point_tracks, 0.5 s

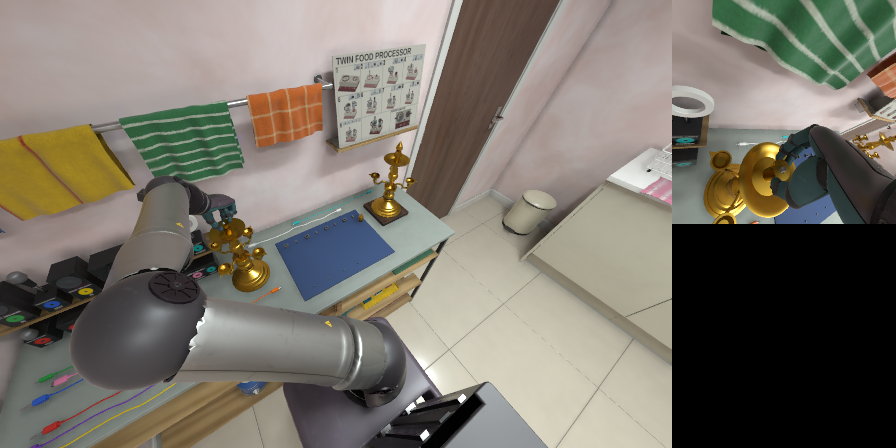R -352 -3 698, 0 69 72, 13 -72 68, 22, tips 16 28 124, 24 65 125, 6 65 125, -10 40 59, -21 40 53. Base. Camera 1654, 0 -68 -74
0: (206.2, 191.5, 0.611)
1: (218.8, 227.0, 0.683)
2: (225.3, 217.2, 0.712)
3: (0.016, 0.028, 0.124)
4: (0.024, 0.065, 0.125)
5: (0.006, 0.065, 0.125)
6: (-0.010, 0.040, 0.059)
7: (-0.021, 0.040, 0.053)
base: (0.000, 0.000, 0.000)

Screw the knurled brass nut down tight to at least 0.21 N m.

0: (206.4, 192.1, 0.609)
1: (218.0, 223.1, 0.694)
2: (227.5, 221.2, 0.700)
3: (0.016, 0.045, 0.119)
4: (0.022, 0.056, 0.123)
5: (0.006, 0.057, 0.122)
6: (-0.011, 0.042, 0.057)
7: (-0.021, 0.041, 0.052)
